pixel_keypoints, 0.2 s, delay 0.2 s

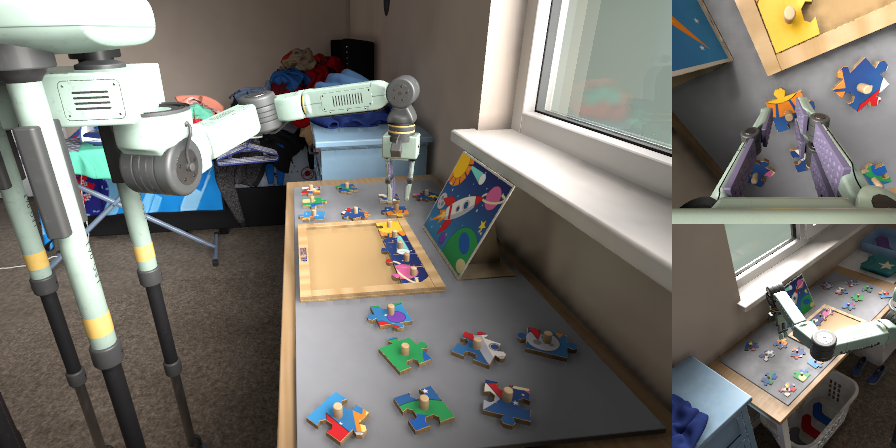R 160 -80 1106, 2 92 40, -96 -10 27, 26. Base. Camera 452, -3 -91 -41

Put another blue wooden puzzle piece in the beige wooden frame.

R563380525570448525552447524 B500500500
